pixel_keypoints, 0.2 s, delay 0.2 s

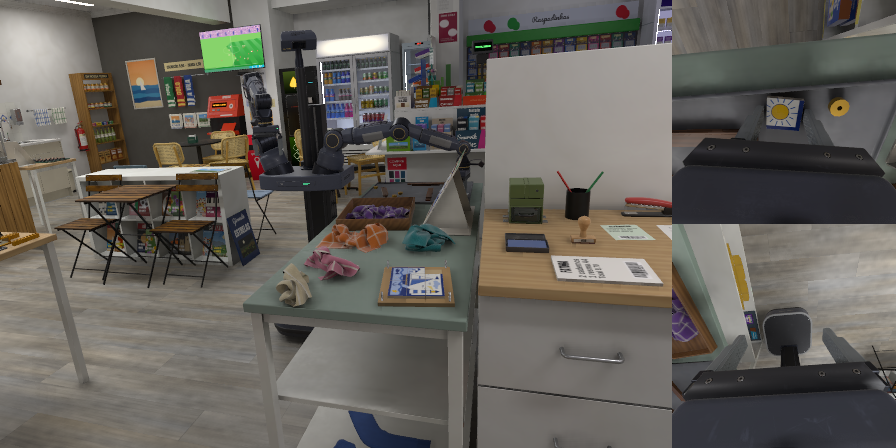R -304 -321 2107, 7 95 29, -95 -2 31, 110. L 626 -152 2302, 8 96 29, -47 29 -84, 57. Base. Camera 576, -8 -96 -28

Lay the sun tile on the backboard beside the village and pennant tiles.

R429352500 L625417500623456503627451497
